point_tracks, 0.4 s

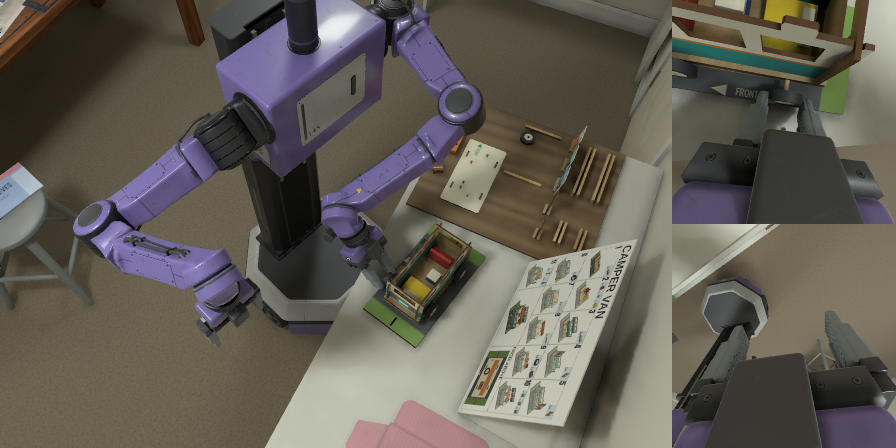R -193 185 1128, 3 49 87, -71 62 -33, 94. L 110 122 1382, 49 72 49, -64 68 -37, 38. Base. Camera 1298, -3 -49 -87
0: (222.3, 295.4, 1.024)
1: (257.0, 299.8, 1.147)
2: (211.3, 339.9, 1.109)
10: (357.9, 238.6, 1.324)
11: (374.4, 283.7, 1.372)
12: (389.3, 266.3, 1.393)
base: (0.000, 0.000, 0.000)

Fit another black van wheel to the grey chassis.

0: (222.5, 295.4, 1.024)
1: (257.1, 299.8, 1.147)
2: (211.4, 340.0, 1.109)
10: (360.4, 240.4, 1.321)
11: (378.1, 283.9, 1.371)
12: (390.5, 269.4, 1.389)
